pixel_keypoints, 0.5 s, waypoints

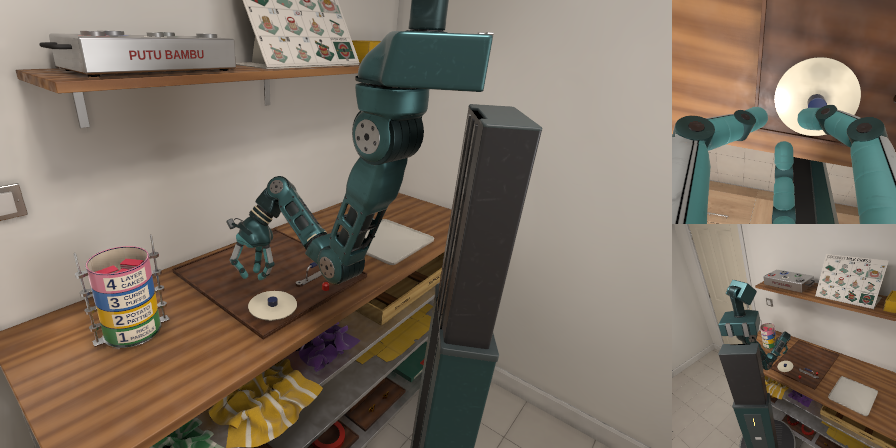R -226 134 1160, -8 93 36, 89 -9 45, 32, tips 0 -26 152, 20 12 151, -20 12 151. Base. Camera 760, 4 -91 -42

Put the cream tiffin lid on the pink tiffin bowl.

R437525538425585533445580535t500498501i504502501m496502501 B500500500
